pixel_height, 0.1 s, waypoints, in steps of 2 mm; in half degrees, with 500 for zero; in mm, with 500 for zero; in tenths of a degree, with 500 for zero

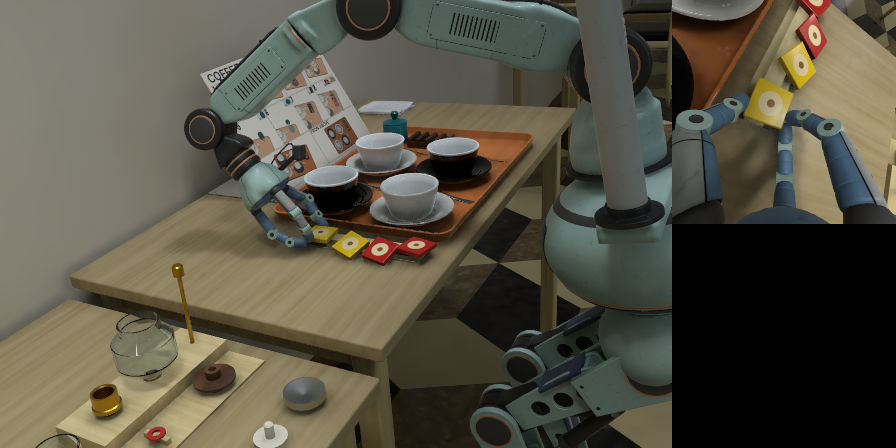R -110 520 1108, 58 75 -32, -50 2 -86, 33, tips 0 -52 148, 9 6 147, -9 7 147. Base. Camera 1305, -4 41 91, 99 11 0

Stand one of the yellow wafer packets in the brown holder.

R304235393500499501486t500507500i500497500m502495498 B500499500
